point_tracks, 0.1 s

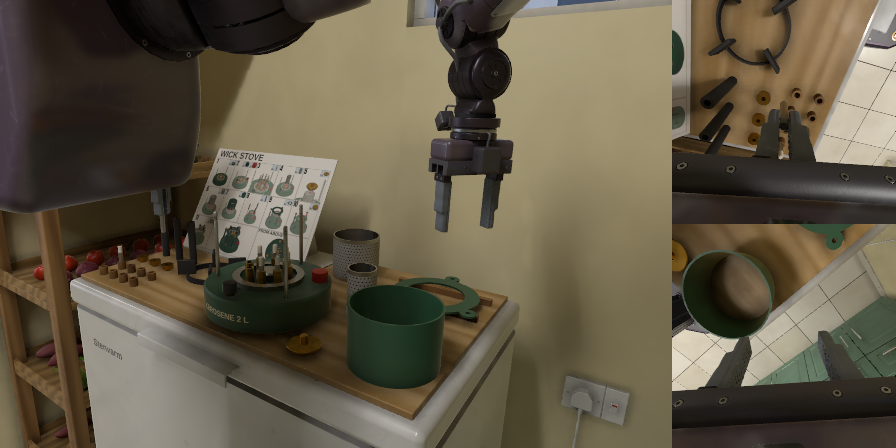R 192 -4 680, -2 97 25, 94 -7 34, 69. L -389 -33 1018, -2 97 25, -41 22 -88, 9. Base. Camera 407, 2 -97 -25
0: (471.8, 138.8, 0.650)
1: (438.2, 222.3, 0.665)
2: (488.4, 218.4, 0.695)
10: (156.9, 154.0, 0.988)
11: (156.2, 209.3, 1.005)
12: (165.8, 206.8, 1.031)
base: (0.000, 0.000, 0.000)

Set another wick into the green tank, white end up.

0: (471.9, 138.4, 0.650)
1: (438.2, 221.9, 0.665)
2: (488.5, 218.0, 0.696)
10: (176.0, 149.0, 0.968)
11: (175.3, 205.4, 0.986)
12: (184.1, 203.1, 1.011)
